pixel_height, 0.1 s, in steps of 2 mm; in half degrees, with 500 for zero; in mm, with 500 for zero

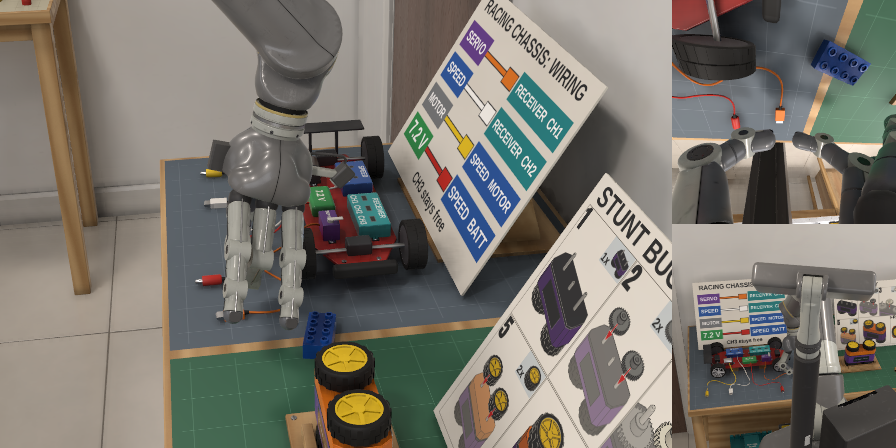R -112 594 942, -26 95 -15, 25 -8 -97, 20, tips 0 -23 158, 30 125 156, 0 20 160, -30 125 157. Camera 1456, 0 49 87, 100 0 0

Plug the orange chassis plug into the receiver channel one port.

R238285422500509500501i500500500m500500500r500500500
